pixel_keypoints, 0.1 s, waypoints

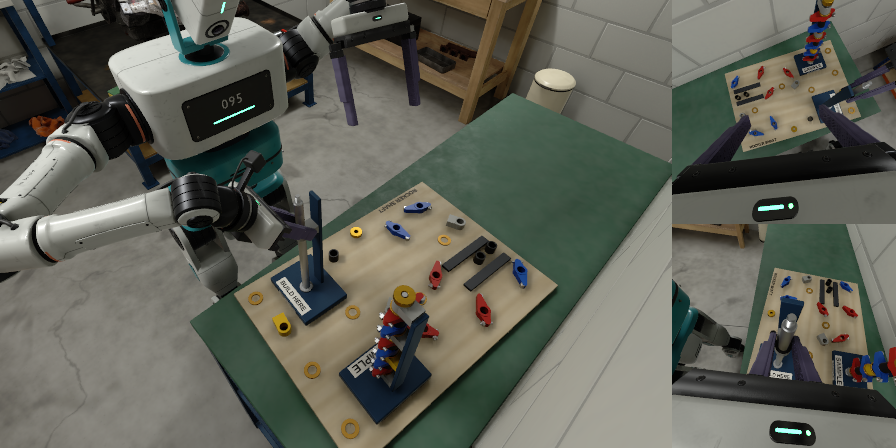R -64 8 769, 51 16 85, 64 59 -49, 29. L 91 -217 740, 21 88 42, -88 36 -31, 128. Base. Camera 835, 1 -65 -76

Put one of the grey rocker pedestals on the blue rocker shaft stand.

R430529584463531568474549575 L536225501513343501578312501 B500500500
